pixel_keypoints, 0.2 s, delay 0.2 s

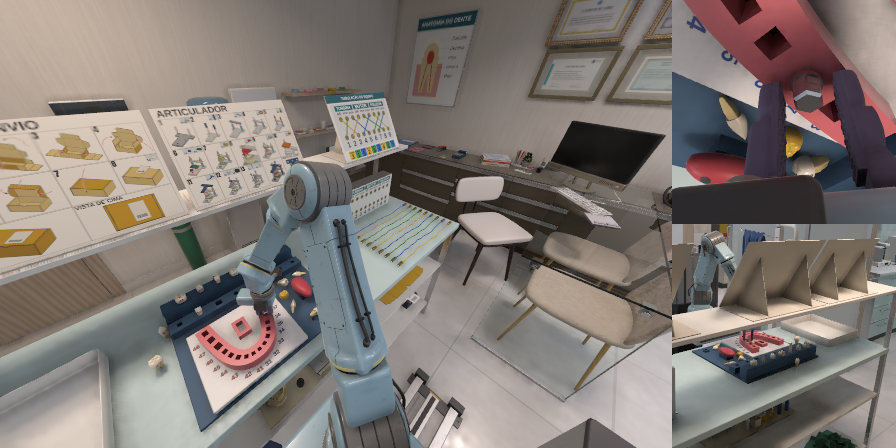R -213 277 710, 0 83 56, -100 -1 2, 27. Base. Camera 696, 0 -83 -56

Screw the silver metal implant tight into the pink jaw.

R424591500434630500428629500 B500500500
